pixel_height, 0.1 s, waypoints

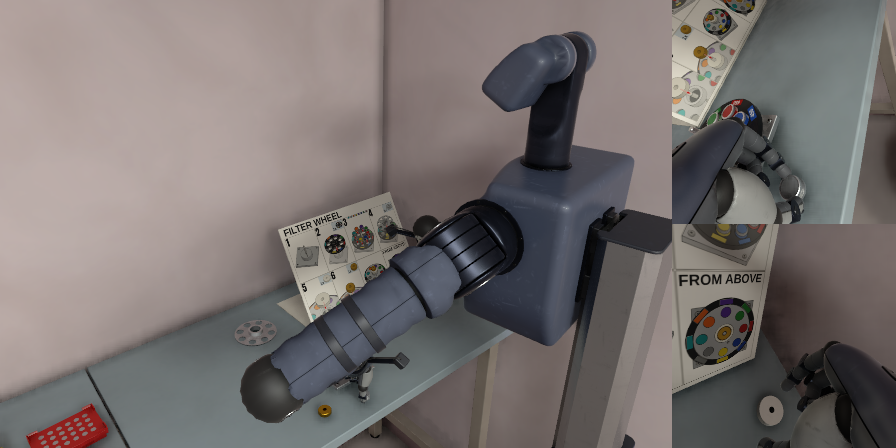R 245 802 1356, 0 100 0, 36 0 93, 32, tips 15 15 124, 15 79 125, 6 43 74, -10 40 66, -21 39 59. L 42 871 944, 1 100 0, -16 0 -99, 9, tips 15 -30 124, 16 -65 125, 6 -44 71, -10 -40 63, -21 -39 57. Camera 891, -1 42 91, 100 3 0

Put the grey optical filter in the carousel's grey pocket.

R425273088500500500499i500500500m500500499r500500499l499500499 L363388029500500500491t501490497i501510497m500500498r500500498l501500498
